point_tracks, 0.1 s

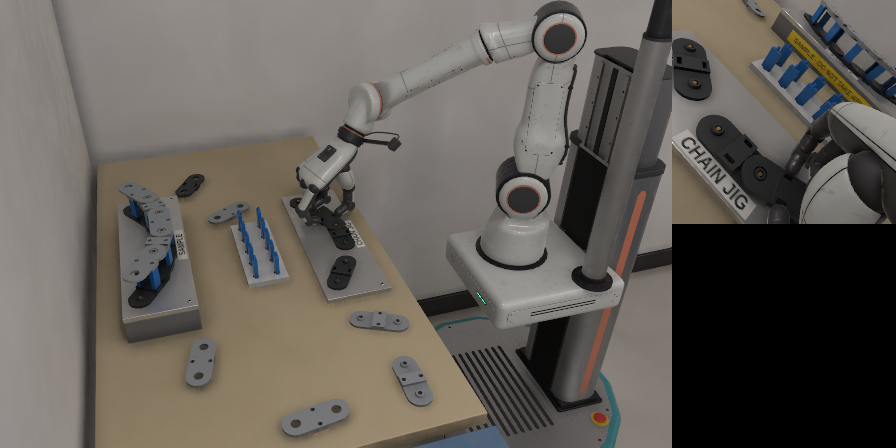R -20 -7 1501, 1 84 55, -84 31 -45, 23, tips 24 36 154, 24 97 156, 9 64 89, -14 60 80, -31 60 72. Base. Camera 828, 0 -83 -55
0: (325.1, 175.1, 1.436)
1: (333.9, 217.3, 1.511)
2: (318.5, 222.8, 1.492)
3: (0.024, 0.036, 0.154)
4: (0.024, 0.097, 0.156)
5: (0.009, 0.064, 0.089)
6: (-0.014, 0.060, 0.080)
7: (-0.031, 0.060, 0.072)
base: (0.000, 0.000, 0.000)

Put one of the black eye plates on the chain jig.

0: (325.0, 175.6, 1.436)
1: (334.6, 217.4, 1.512)
2: (317.7, 223.5, 1.492)
3: (0.023, 0.033, 0.155)
4: (0.024, 0.100, 0.156)
6: (-0.014, 0.061, 0.079)
7: (-0.030, 0.059, 0.073)
